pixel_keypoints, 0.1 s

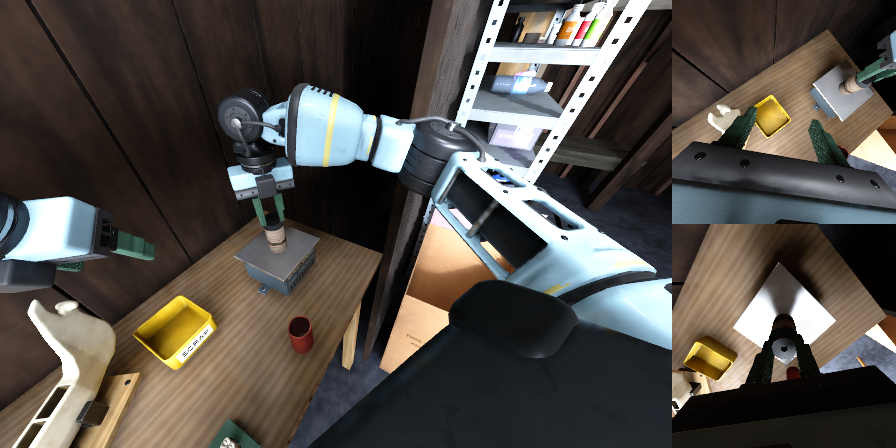R -142 -15 495, 0 77 64, 90 -28 33, 29. L -293 42 290, -12 31 94, 97 -14 18, 73. Base. Camera 483, 0 -77 -64

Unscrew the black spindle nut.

R424413500432492504439485496 L152508500 B500500500
